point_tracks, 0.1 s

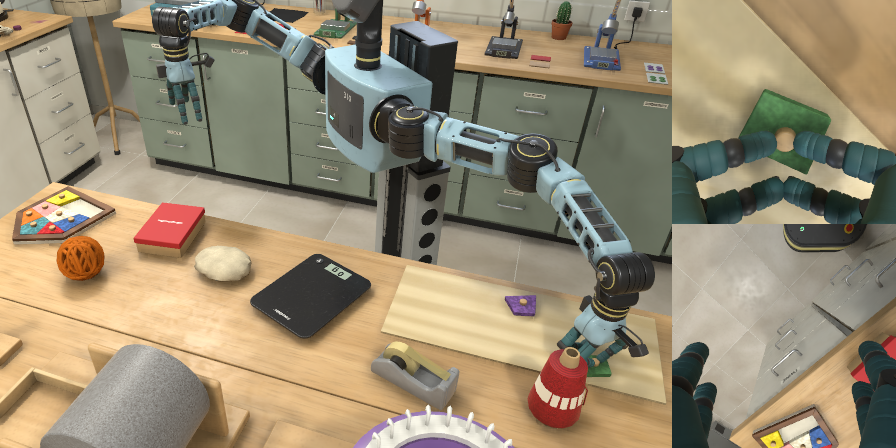R -393 -303 1511, 0 81 58, 44 52 -73, 112, tips 19 -66 131, 19 66 131, -19 66 131, -19 -66 131. L 471 255 1093, -2 78 62, -92 23 -32, 9, tips 19 13 108, 19 -12 108, -19 -7 107, -19 6 108. Base. Camera 851, 0 -81 -58
0: (176.9, 62.2, 1.441)
1: (177.9, 97.8, 1.559)
2: (190.8, 116.8, 1.463)
3: (0.019, -0.066, 0.131)
4: (0.019, 0.066, 0.131)
5: (-0.019, 0.066, 0.131)
6: (-0.019, -0.066, 0.131)
10: (604.6, 314.4, 1.019)
11: (578.8, 360.4, 1.088)
12: (591.0, 355.7, 1.098)
13: (0.019, 0.013, 0.108)
14: (0.019, -0.012, 0.108)
15: (-0.019, -0.007, 0.107)
16: (-0.019, 0.006, 0.108)
base: (0.000, 0.000, 0.000)

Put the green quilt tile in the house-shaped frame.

0: (176.9, 62.2, 1.440)
1: (178.0, 97.9, 1.558)
2: (190.9, 116.9, 1.462)
10: (607.4, 305.3, 1.006)
11: (583.0, 351.6, 1.078)
12: (591.3, 348.4, 1.084)
13: (0.019, 0.012, 0.107)
14: (0.019, -0.010, 0.107)
15: (-0.019, -0.005, 0.106)
16: (-0.019, 0.005, 0.107)
